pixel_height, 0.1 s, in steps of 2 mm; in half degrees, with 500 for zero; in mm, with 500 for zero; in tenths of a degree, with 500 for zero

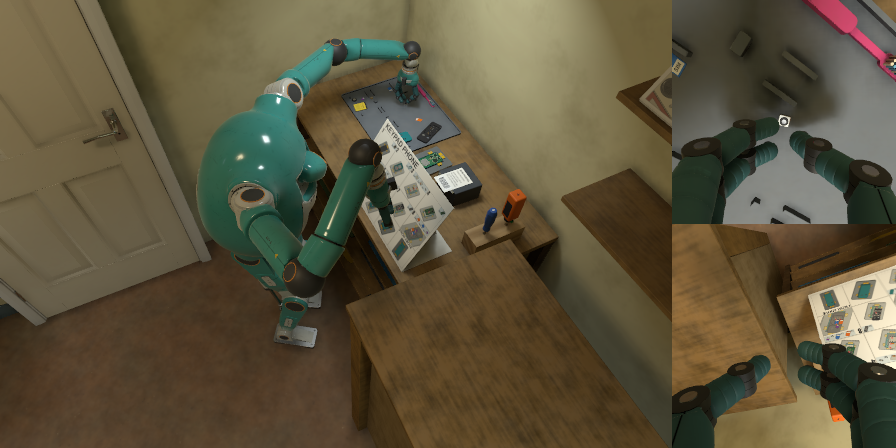R 100 1039 757, 26 97 -1, -12 4 99, 22, tips 0 -20 145, 12 19 146, -12 19 147. L 246 1417 1633, -1 100 1, 84 1 -55, 8, tips 0 13 145, 12 -12 147, -12 -12 147. Base. Camera 2275, -2 82 58, 100 3 0

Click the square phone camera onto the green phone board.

R387216618500500500501t500500500i500499500m500500500 L404100423500501500501t500500500i500500500m500499500 B500500500
